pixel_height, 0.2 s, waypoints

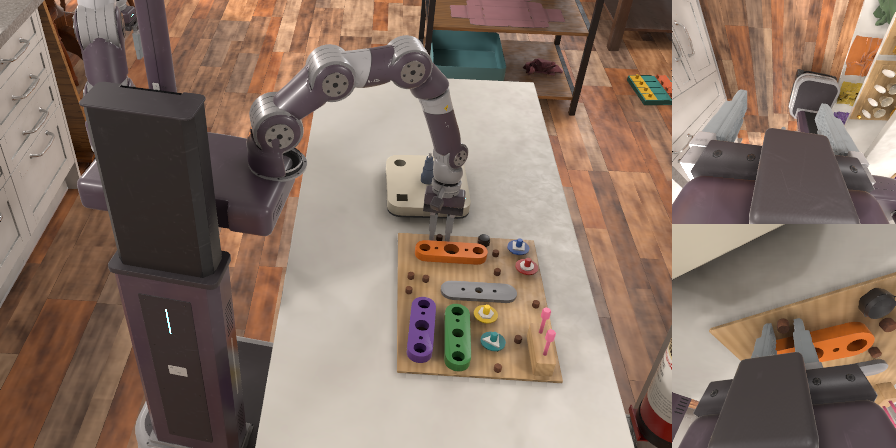R 274 1192 1377, -3 98 -17, 98 -1 -19, 27. L -564 932 1822, 0 100 0, 98 0 -22, 94. Base. Camera 1219, 1 64 76, 100 -1 0

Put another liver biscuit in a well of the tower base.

R439234027500500500486 L121050288500500500500 B500500500
